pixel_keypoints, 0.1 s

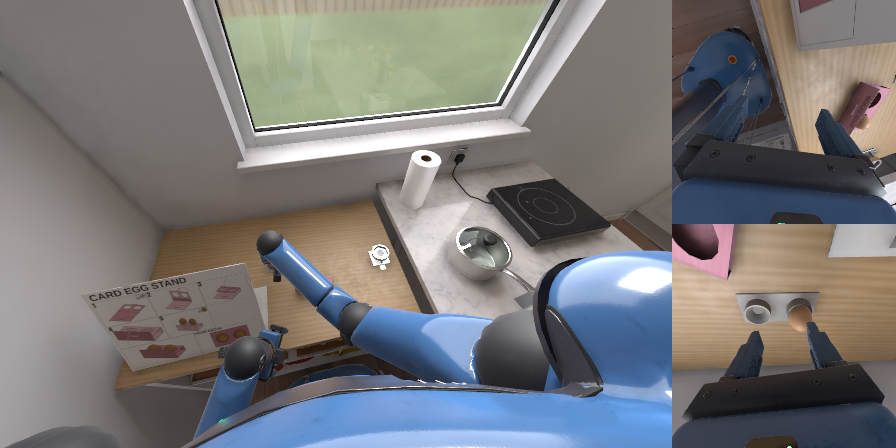R -219 125 847, -14 31 94, -92 31 -24, 61. L -169 361 641, 4 44 90, 21 -88 43, 94. Base. Camera 1665, 0 -62 -78

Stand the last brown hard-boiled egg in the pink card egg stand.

R431531508444536509424549503 L427691500 B500500500
